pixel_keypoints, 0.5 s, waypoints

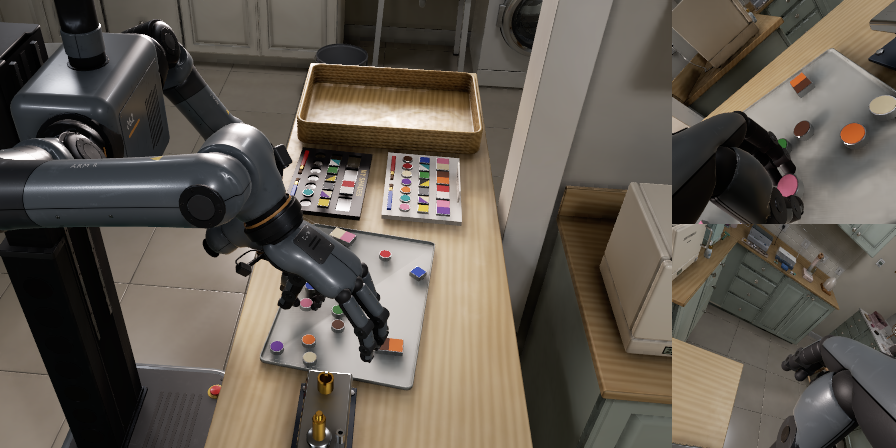R -6 108 787, -2 77 63, 91 27 -31, 96, tips 17 -13 122, 29 106 123, 6 107 125, -18 107 121. L -62 159 1381, 3 77 63, -100 -2 8, 21, tips 17 -27 124, 25 -65 125, 6 -64 124, -13 -40 62. Base. Camera 1033, 2 -77 -63

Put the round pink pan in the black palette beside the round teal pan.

R496519500451612500540658500 L470481534466546532478547533t501493498i500505499m500503499r500499496 B500500500
